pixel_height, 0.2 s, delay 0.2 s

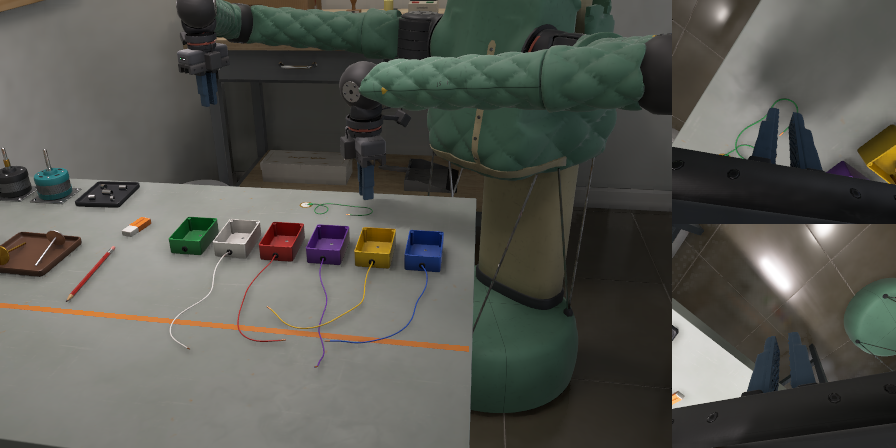R -313 424 1476, 0 100 -1, 66 0 75, 12. L 39 526 1156, 1 100 0, 26 0 -96, 13. Camera 569, -2 46 89, 100 4 0

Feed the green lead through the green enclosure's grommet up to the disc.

R208099145500500500500 L365190043500534500500
